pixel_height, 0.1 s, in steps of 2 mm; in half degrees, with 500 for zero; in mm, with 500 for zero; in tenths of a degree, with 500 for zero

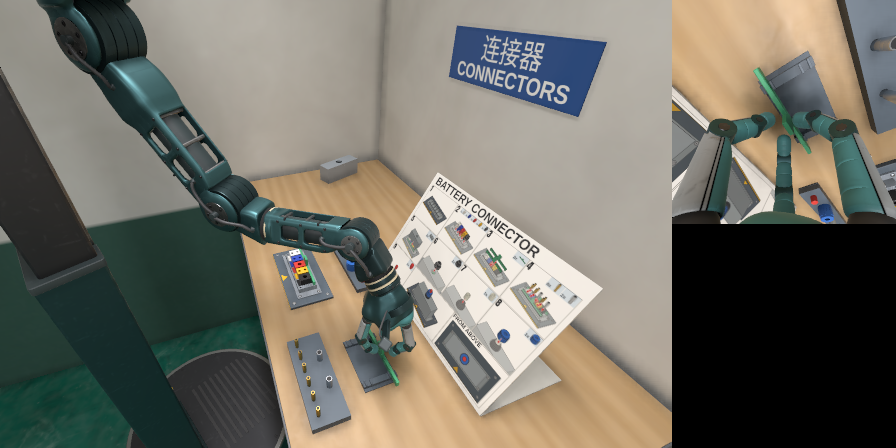R 85 589 430, 0 100 0, -77 0 64, 25, tips 0 -21 152, 18 10 152, -18 10 153. Base. Camera 1432, -1 56 83, 100 2 0

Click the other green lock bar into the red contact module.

R383343422500500500481t500513500i492496500m508495501 B500500500
